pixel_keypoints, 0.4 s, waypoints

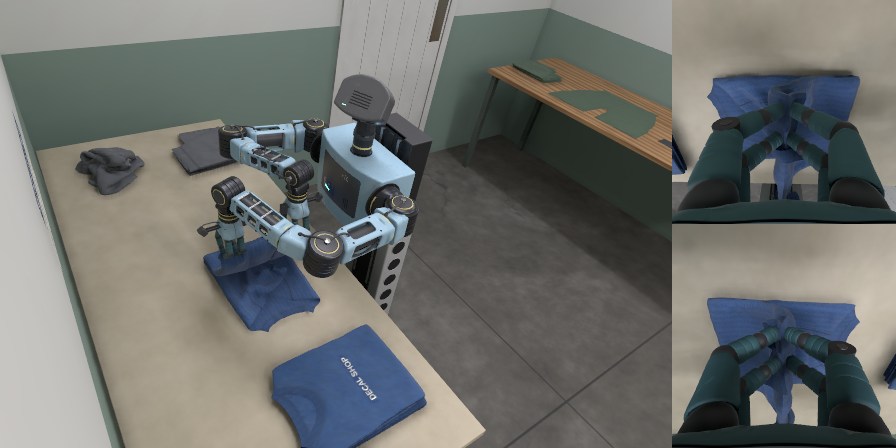R -132 25 1474, -12 76 64, 55 58 -60, 1, tips 19 -11 129, 19 7 128, -19 8 129, -19 -9 129. L -309 83 1373, -12 76 64, -55 -58 59, 2, tips 18 11 129, 19 -7 127, -19 -8 128, -19 9 128. Base. Camera 1148, 12 -76 -64

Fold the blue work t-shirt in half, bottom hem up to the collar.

R460464501456508499458511503t500527483i500464470m500462469r500539469 L393493501393538499395542503t500473483i500536471m500537470r500462470 B500499500
